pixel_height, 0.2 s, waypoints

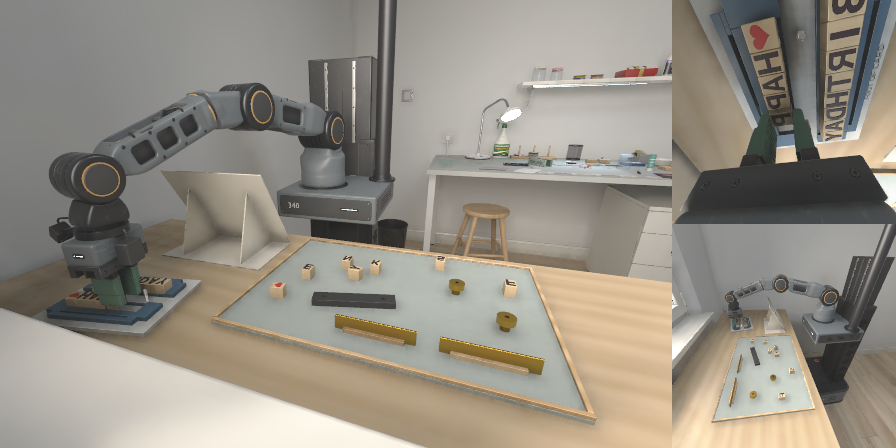R -355 270 451, 0 100 0, 14 0 99, 23. Base. Camera 312, 0 33 94, 100 1 0

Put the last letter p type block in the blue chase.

R119294038499500501477 B500500500
